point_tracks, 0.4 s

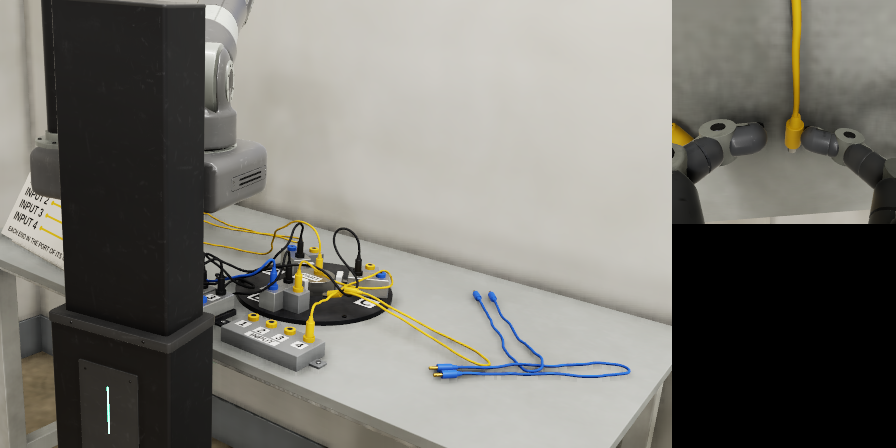R -438 2 2030, -27 82 50, -78 12 -62, 26, tips 0 -26 158, 30 124 157, 0 24 160, -30 122 160. Base. Camera 636, 6 -95 -30
0: (171.9, 184.0, 1.970)
1: (172.0, 222.7, 2.045)
2: (155.5, 224.8, 2.016)
3: (0.000, -0.026, 0.158)
4: (0.030, 0.124, 0.157)
5: (0.000, 0.024, 0.160)
6: (-0.030, 0.122, 0.160)
base: (0.000, 0.000, 0.000)

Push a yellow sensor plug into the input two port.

0: (173.7, 184.4, 1.973)
1: (174.5, 222.9, 2.047)
2: (158.0, 225.1, 2.020)
6: (-0.030, 0.125, 0.156)
